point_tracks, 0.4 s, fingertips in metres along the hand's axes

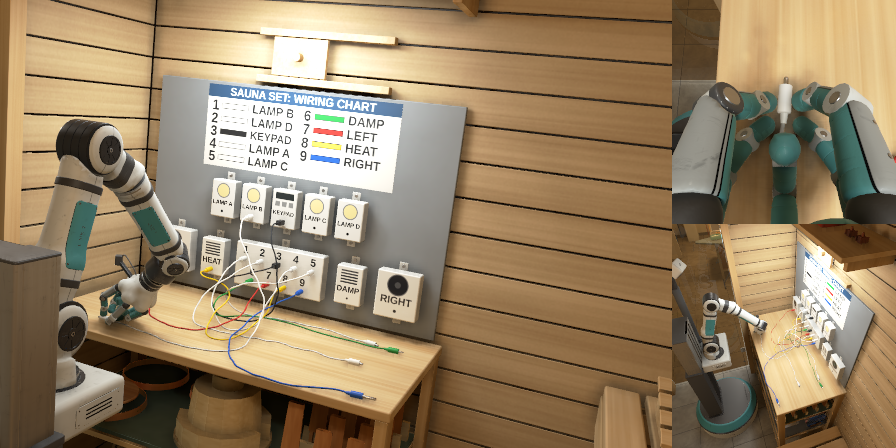R -570 238 1719, -70 62 36, 71 56 43, 25, tips 0 -24 147, 24 -8 147, 10 13 146, 13 -17 93, -16 -6 146. Base. Camera 609, 11 -98 -17
0: (140.5, 288.6, 1.677)
1: (105.0, 311.5, 1.710)
2: (119.9, 320.3, 1.729)
3 thumb: (0.000, -0.024, 0.147)
4 index: (0.024, -0.008, 0.147)
5 middle: (0.010, 0.013, 0.146)
6 ring: (0.013, -0.017, 0.093)
7 little: (-0.016, -0.006, 0.146)
base: (0.000, 0.000, 0.000)

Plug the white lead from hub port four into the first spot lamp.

0: (138.5, 288.7, 1.674)
1: (104.0, 311.2, 1.711)
2: (119.1, 320.3, 1.729)
3 thumb: (0.000, -0.025, 0.147)
5 middle: (0.009, 0.013, 0.147)
6 ring: (0.013, -0.017, 0.094)
7 little: (-0.015, -0.006, 0.147)
